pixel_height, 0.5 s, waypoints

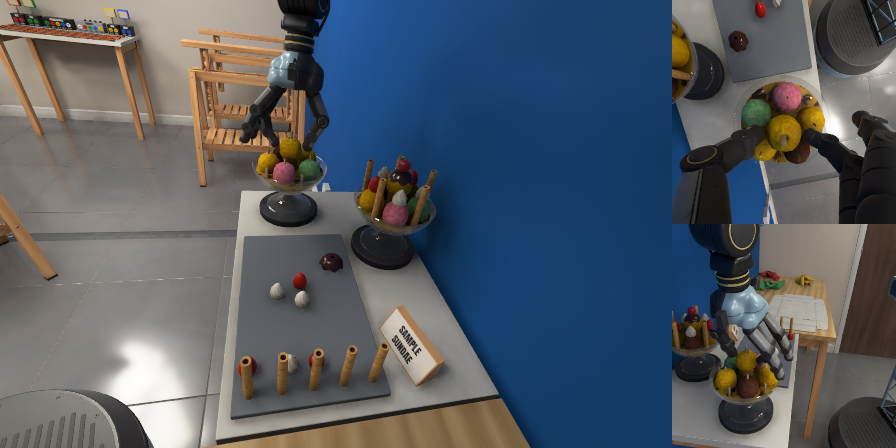R -69 267 673, -3 98 -20, -100 -2 5, 52, tips 0 -38 176, 30 97 175, 0 36 178, -30 97 175. Camera 462, 7 59 81, 99 -12 0

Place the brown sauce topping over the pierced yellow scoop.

R296147204517507499508t500496500i500527483m500504500r500527483
